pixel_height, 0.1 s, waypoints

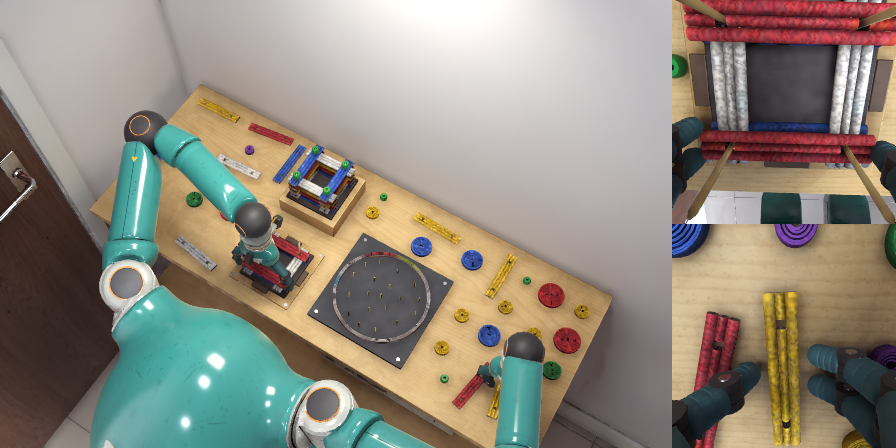R 317 1595 475, 0 100 1, 91 0 -41, 32, tips 0 -25 146, 12 24 147, -12 24 146. L -192 1566 736, -1 100 0, 83 1 -55, 114, tips 0 69 145, 12 -63 146, -12 -63 147. Base. Camera 1612, -2 88 48, 100 2 0

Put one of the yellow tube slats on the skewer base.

R501387013499501501491t500505500i500495500m500496500 L263269046500500500485t500497501i500503500m500503501 B500500500
